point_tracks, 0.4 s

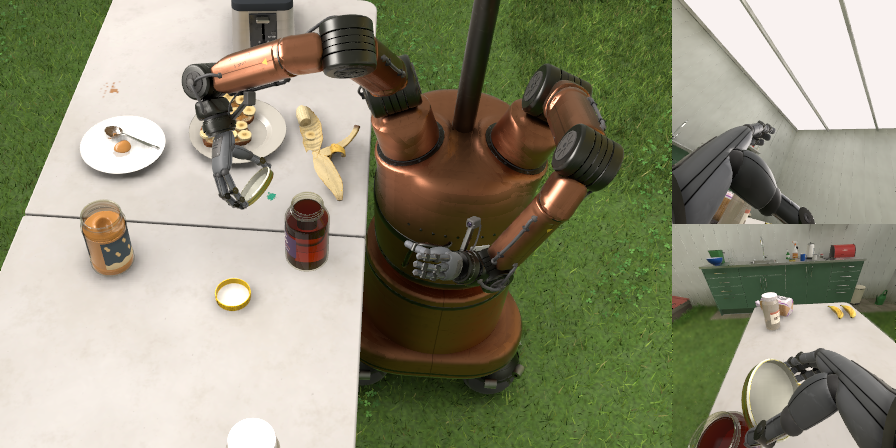R -156 -75 1605, 69 61 40, -44 78 -44, 81, tips 13 -9 103, 18 85 104, 3 86 105, -11 83 102. L 132 47 1515, -96 -26 -10, -5 -17 98, 81, tips 13 28 92, 18 -107 92, 3 -107 93, -11 -108 90. Camera 1399, 3 -66 -75
0: (206.4, 143.6, 1.557)
1: (265.8, 164.3, 1.627)
2: (240.4, 204.4, 1.583)
3: (0.013, -0.009, 0.103)
4: (0.018, 0.085, 0.104)
5: (0.003, 0.086, 0.105)
6: (-0.011, 0.083, 0.102)
10: (470.9, 266.3, 1.526)
11: (404.4, 243.8, 1.564)
12: (412.1, 255.0, 1.465)
13: (0.013, 0.028, 0.092)
14: (0.018, -0.107, 0.092)
15: (0.003, -0.107, 0.093)
16: (-0.011, -0.108, 0.090)

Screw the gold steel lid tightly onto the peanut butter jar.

0: (228.1, 156.9, 1.544)
1: (293.6, 174.6, 1.579)
2: (269.6, 212.6, 1.554)
3: (0.011, -0.003, 0.104)
4: (0.017, 0.077, 0.106)
5: (0.003, 0.079, 0.106)
6: (-0.010, 0.081, 0.102)
10: (432.3, 262.1, 1.549)
11: (369.3, 235.0, 1.585)
12: (378.5, 236.8, 1.485)
13: (0.012, 0.028, 0.091)
15: (0.003, -0.108, 0.094)
